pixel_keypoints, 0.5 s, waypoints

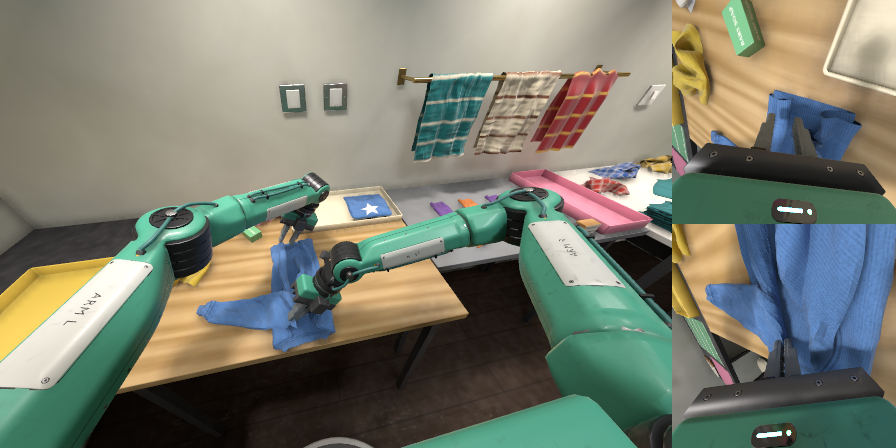R -104 230 564, -62 71 35, 74 38 55, 3. L -165 52 750, -49 76 44, 83 25 50, 27. Base. Head -12 38. Camera 1340, 0 -78 -62

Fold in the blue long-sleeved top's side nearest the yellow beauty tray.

R486591500455634503461636496 L448464433451512454433509455 B500500500
